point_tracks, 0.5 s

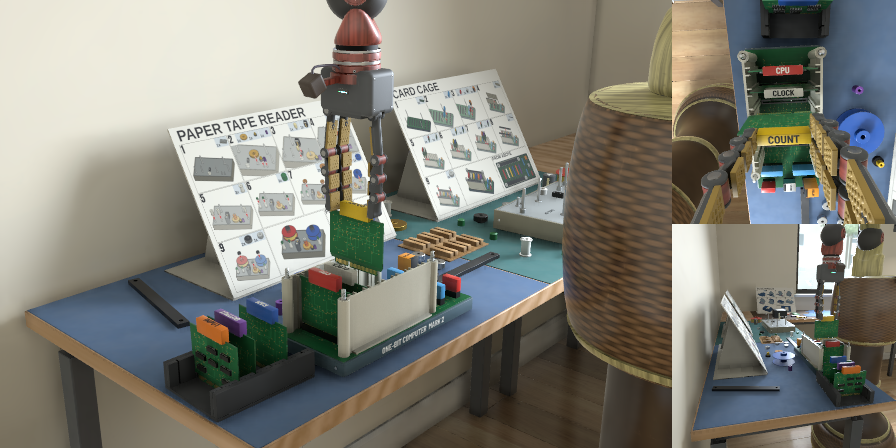R 28 -36 1114, 0 95 32, -72 -22 66, 52. Base. Camera 538, -1 -95 -32
0: (355.6, 111.2, 1.076)
1: (375.0, 202.5, 1.090)
2: (336.3, 192.3, 1.137)
base: (0.000, 0.000, 0.000)

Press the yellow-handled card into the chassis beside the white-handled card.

0: (354.5, 121.0, 1.080)
1: (371.5, 211.2, 1.097)
2: (337.7, 202.0, 1.139)
